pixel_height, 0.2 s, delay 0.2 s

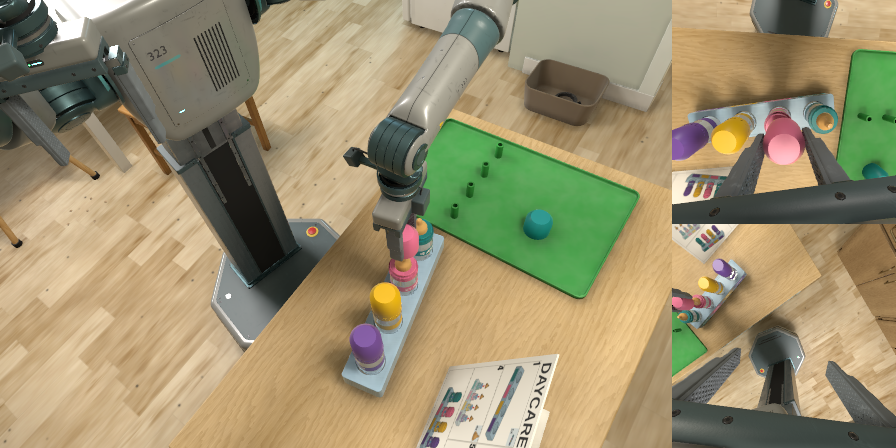R -380 454 474, 0 100 0, -99 0 -17, 128. L 12 794 493, 0 100 1, 42 -1 91, 55. Base. Camera 998, -12 82 56, 99 14 0

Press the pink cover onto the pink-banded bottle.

R109141545500500500500 L401247195499500500499 B500500500
